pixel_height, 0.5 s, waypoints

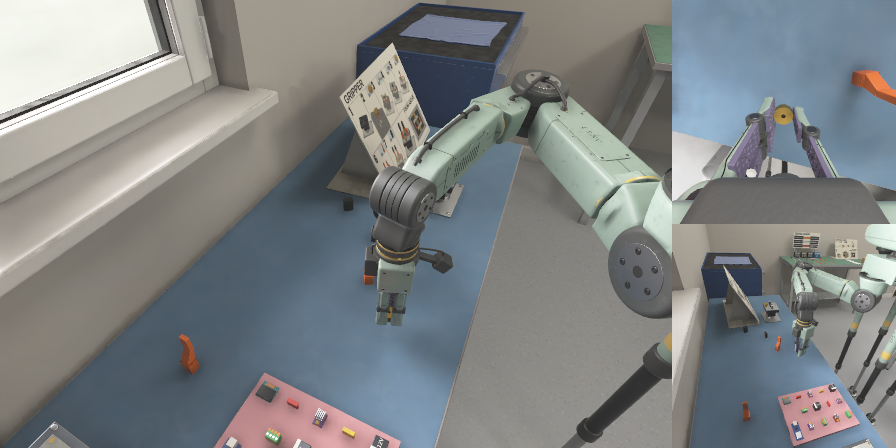R 84 564 418, 0 100 0, 10 0 99, 22. Base. Camera 627, -1 66 75, 100 2 0

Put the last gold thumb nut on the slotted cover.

R417242099500411499478 B500500500
